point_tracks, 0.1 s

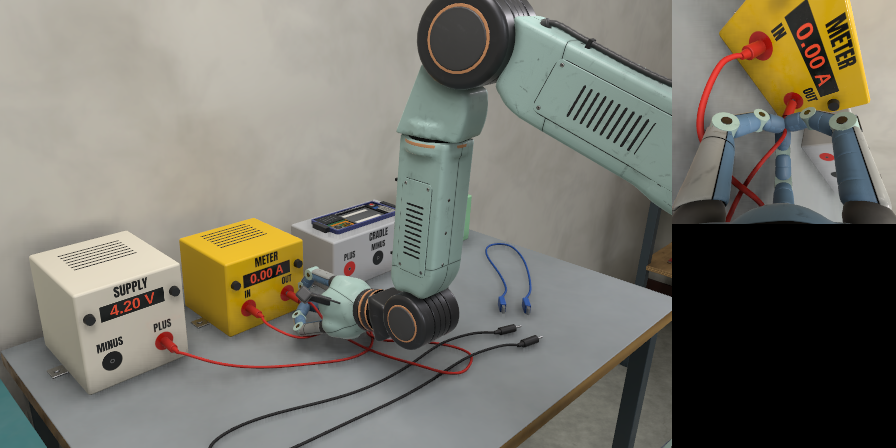R -51 126 1001, -64 4 77, 54 -69 49, 1, tips 0 -7 132, 8 4 133, -8 3 133. Base. Camera 514, 0 -93 -36
0: (352.7, 307.2, 0.909)
1: (299.2, 307.2, 0.996)
2: (306.5, 297.5, 1.006)
3: (0.000, -0.007, 0.132)
4: (0.008, 0.004, 0.133)
5: (-0.008, 0.003, 0.133)
base: (0.000, 0.000, 0.000)

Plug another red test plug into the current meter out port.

0: (350.7, 304.9, 0.912)
1: (297.6, 304.9, 0.999)
2: (304.7, 295.6, 1.009)
3: (0.000, 0.002, 0.126)
4: (-0.008, -0.005, 0.120)
5: (0.006, -0.004, 0.121)
